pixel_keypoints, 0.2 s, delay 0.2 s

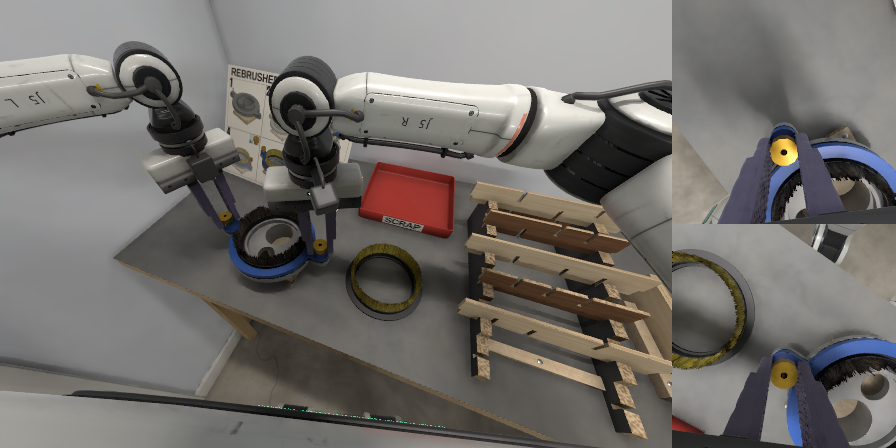R -30 41 424, 0 65 76, -100 6 -5, 25. L -233 -14 473, 0 66 75, 70 -54 47, 25. Base. Head 5 49. Camera 446, 0 -66 -76

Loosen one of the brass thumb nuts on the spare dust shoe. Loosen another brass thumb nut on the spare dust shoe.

R479461499492517532474546467 L364417502392474517387503485 B500500500 E500500
